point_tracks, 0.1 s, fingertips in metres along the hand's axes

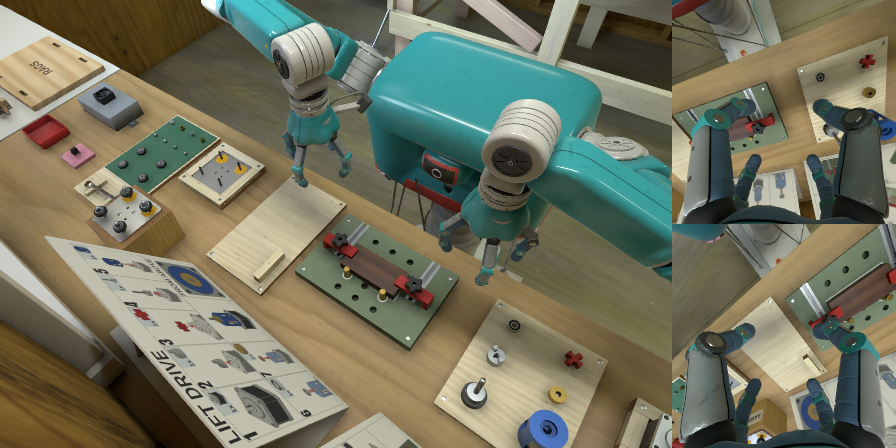R -31 -109 781, 7 59 80, -50 72 -48, 83, tips 0 -48 123, 48 0 123, 0 48 123, -48 0 123. L 215 39 646, 6 60 80, 98 13 -18, 83, tips 0 48 123, 48 0 124, 0 -48 123, -48 0 123. Base. Camera 735, -7 -60 -79
0: (309.7, 107.8, 0.685)
1: (332.1, 143.4, 0.806)
2: (302.0, 181.1, 0.756)
3 thumb: (0.000, -0.048, 0.123)
4 index: (0.048, 0.000, 0.123)
5 middle: (0.000, 0.048, 0.123)
6 ring: (-0.048, 0.000, 0.123)
10: (499.9, 196.1, 0.551)
11: (517.4, 254.1, 0.637)
12: (445.1, 244.3, 0.655)
13 thumb: (0.000, 0.048, 0.123)
14 index: (0.048, 0.000, 0.124)
15 middle: (0.000, -0.048, 0.123)
16 ring: (-0.048, 0.000, 0.123)
base: (0.000, 0.000, 0.000)

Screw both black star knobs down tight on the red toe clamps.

done
